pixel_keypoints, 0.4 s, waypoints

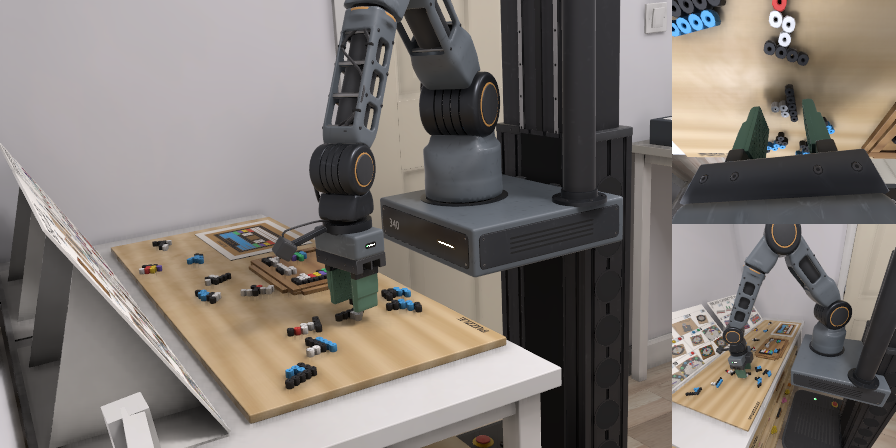R 26 105 1107, 9 96 25, -61 -15 78, 42. Base. Camera 1208, -8 -96 -25

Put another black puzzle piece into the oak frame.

R510499503526624509508614496
